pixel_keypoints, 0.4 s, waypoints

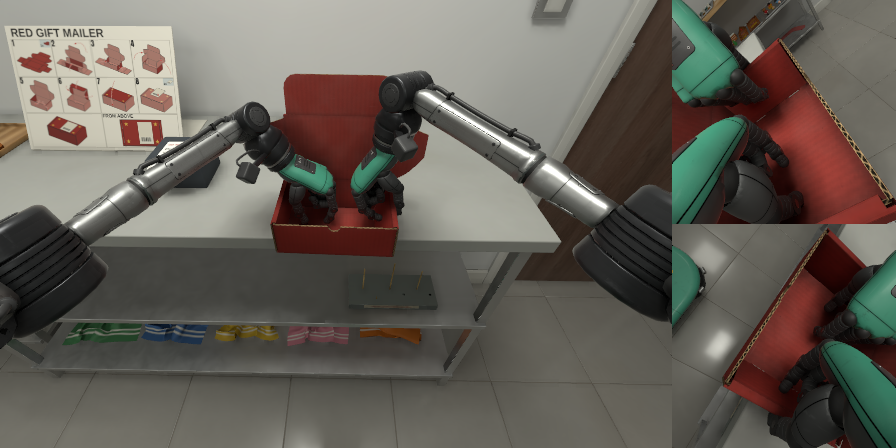R 97 -21 587, 46 66 59, -88 28 38, 10, tips 14 29 123, 15 66 124, 6 43 69, -10 40 61, -21 39 55. L -41 -12 628, 0 72 70, -100 -1 1, 17, tips 15 -24 124, 15 -69 125, 6 -43 75, -10 -40 66, -21 -39 60. Base. Head 0 38. Camera 1323, 0 -72 -69

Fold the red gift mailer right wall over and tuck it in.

R529409506557481513547486506t504532487i504479493m500500496r500501496l500501497 L476427524466499519489500519t497508500i500494501m500500500r500500500l500500500 B500500500
